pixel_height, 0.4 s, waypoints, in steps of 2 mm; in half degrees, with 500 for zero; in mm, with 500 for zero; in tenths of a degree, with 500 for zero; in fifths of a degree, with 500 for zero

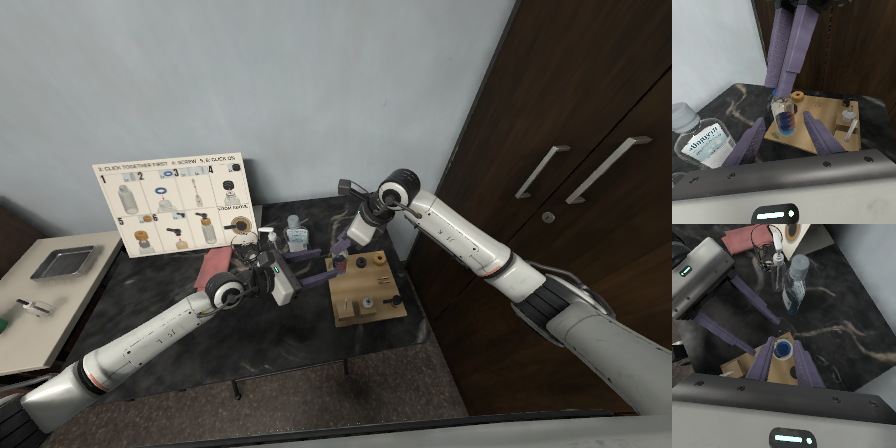R 9 490 370, -41 89 19, 43 0 90, 34. L -32 535 337, 73 44 52, 58 0 -82, 72. Base. Head -4 48. Camera 1348, 0 74 67, 100 0 0

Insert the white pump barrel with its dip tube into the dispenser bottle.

R344244442500485491490 L325262405500500500500 B500500500 E500500
